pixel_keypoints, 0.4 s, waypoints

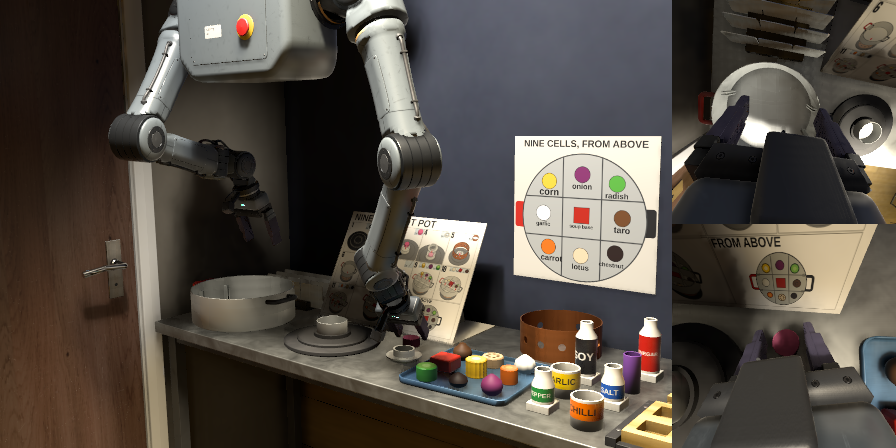R 174 247 1730, 34 60 72, 89 4 -46, 54. L -194 35 1967, 25 88 40, 75 8 -65, 94. Base. Camera 540, -3 -99 -15

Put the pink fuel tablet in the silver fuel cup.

R559618500563657497584660502
